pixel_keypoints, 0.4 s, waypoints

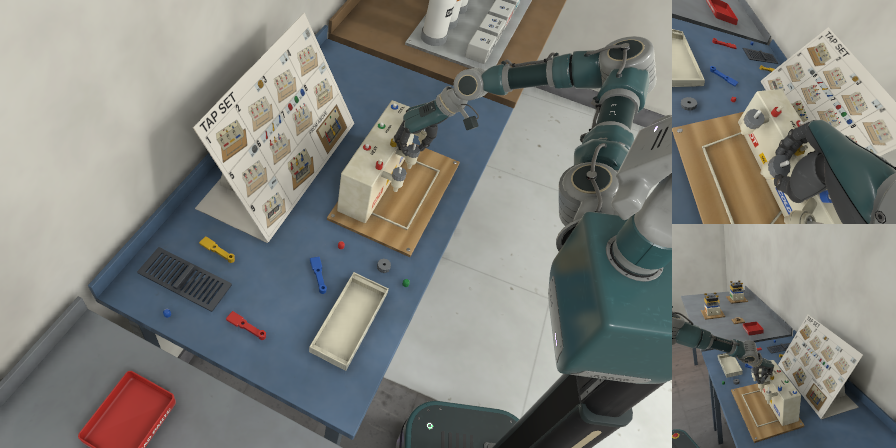R 196 -189 1481, -7 60 80, -99 2 -10, 23, tips 9 27 124, 24 65 125, 8 66 126, -10 41 57, -22 41 51. Base. Camera 2042, 7 -59 -80

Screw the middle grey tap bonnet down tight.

R585333501582387500571387502t514540481i497481493m497478489r500502499l500501500 B500500500
